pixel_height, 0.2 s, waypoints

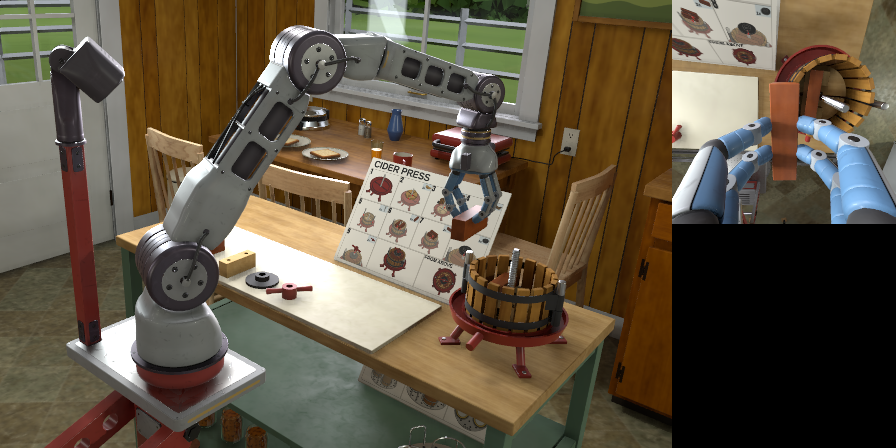R 304 476 1339, 4 100 -3, 83 -5 -56, 25, tips 18 -19 146, 18 21 146, -18 21 147, -18 -20 146. Base. Camera 759, 2 36 93, 100 -4 0

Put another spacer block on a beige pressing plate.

R502214292500508499485t500512495i500483494m500482493r500516494 B500500500
